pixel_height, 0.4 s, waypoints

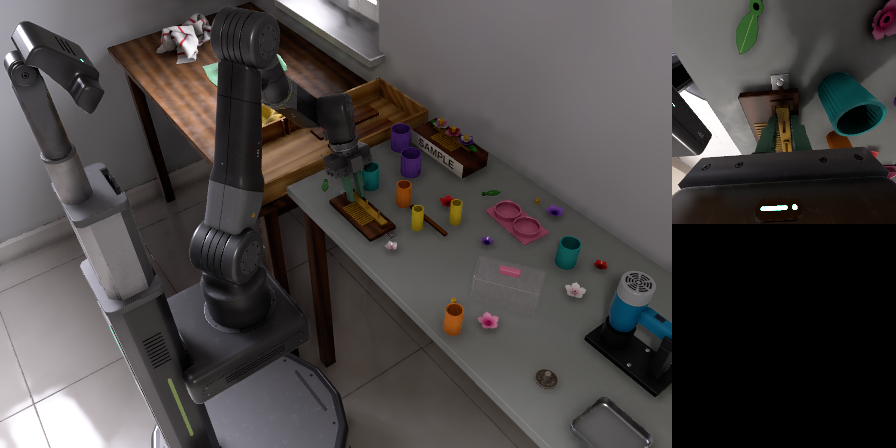R -2 1038 1205, 17 95 -25, 83 0 56, 19. Base. Camera 1068, -3 69 73, 100 5 0

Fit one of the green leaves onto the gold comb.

R355192033500500500511 B500500500
